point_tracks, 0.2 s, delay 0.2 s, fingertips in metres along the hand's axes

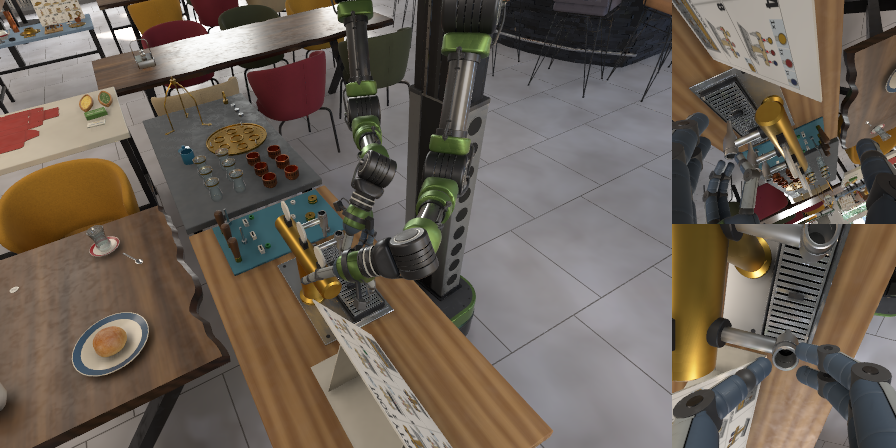R 58 73 1116, 3 77 64, 68 -49 55, 21, tips 0 -20 146, 12 19 147, -12 18 146. L 7 132 931, -29 39 87, -96 -13 -26, 126, tips 0 75 146, 12 -74 147, -12 -74 147. Base. Camera 1003, -8 -75 -66
0: (357.0, 215.2, 1.040)
1: (351.8, 254.2, 1.105)
2: (361.7, 246.2, 1.128)
3 thumb: (0.000, -0.020, 0.146)
4 index: (0.012, 0.019, 0.147)
5 middle: (-0.012, 0.018, 0.146)
10: (356.4, 265.8, 0.826)
11: (306.2, 278.9, 0.911)
12: (368.8, 285.1, 0.950)
13 thumb: (0.000, 0.075, 0.146)
14 index: (0.012, -0.074, 0.147)
15 middle: (-0.012, -0.074, 0.147)
base: (0.000, 0.000, 0.000)

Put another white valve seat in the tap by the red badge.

0: (341.0, 189.7, 1.064)
1: (336.4, 228.9, 1.131)
2: (347.9, 222.4, 1.151)
3 thumb: (0.000, -0.019, 0.146)
4 index: (0.012, 0.018, 0.147)
13 thumb: (0.000, 0.075, 0.145)
